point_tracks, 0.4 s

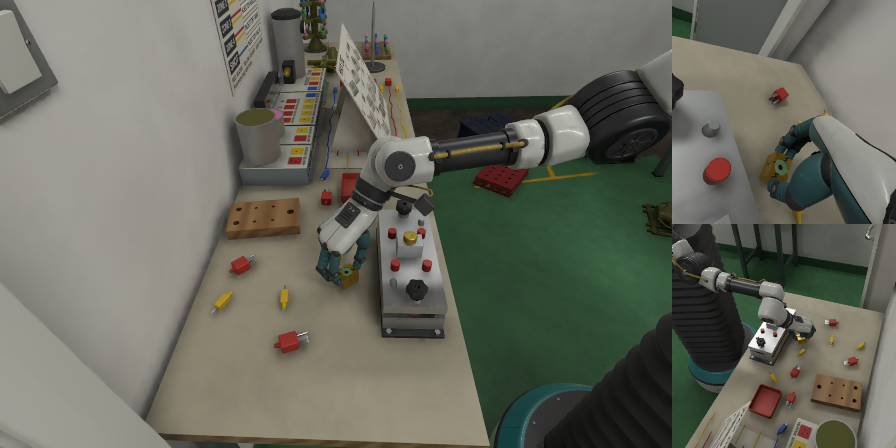R 19 88 671, 1 76 65, -80 40 -44, 30, tips 15 24 124, 24 69 125, 6 69 125, -10 40 59, -21 40 54. Base. Camera 550, -4 -74 -67
0: (345.3, 221.4, 0.593)
1: (355.5, 264.2, 0.683)
2: (334.2, 276.6, 0.660)
3: (0.015, 0.024, 0.124)
4: (0.024, 0.069, 0.125)
5: (0.006, 0.069, 0.125)
6: (-0.010, 0.040, 0.059)
7: (-0.021, 0.040, 0.054)
base: (0.000, 0.000, 0.000)

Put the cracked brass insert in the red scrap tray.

0: (356.1, 170.5, 0.613)
1: (362.3, 220.6, 0.698)
2: (346.2, 226.4, 0.686)
3: (0.017, 0.048, 0.117)
4: (0.023, 0.057, 0.122)
5: (0.006, 0.058, 0.121)
6: (-0.010, 0.042, 0.057)
7: (-0.021, 0.042, 0.051)
